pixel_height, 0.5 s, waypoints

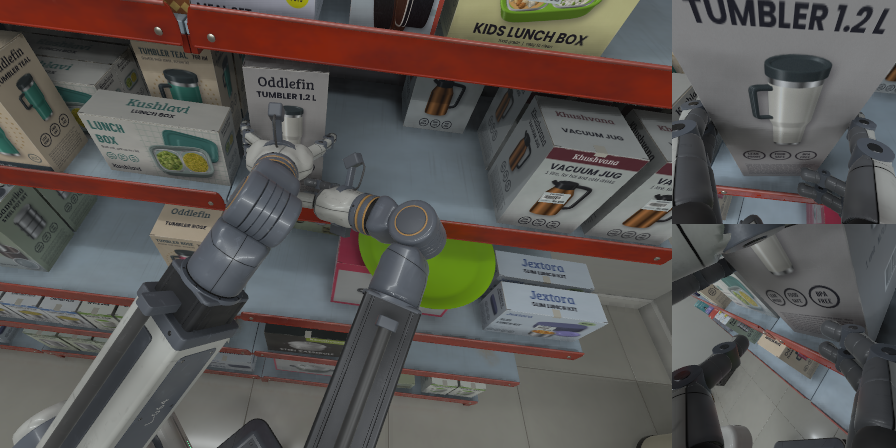R -38 457 411, -72 37 58, 68 51 53, 68, tips 0 -43 145, 12 43 146, -12 42 146. L -47 386 465, 3 36 93, 100 -1 -3, 125, tips 0 70 148, 12 -72 147, -12 -70 148. Camera 869, 7 80 60, 100 -8 0

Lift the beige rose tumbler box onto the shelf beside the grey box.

R292210406510500493501t500500500i500500500m500500500 L270159460481502514499t500505497i500499499m500513498
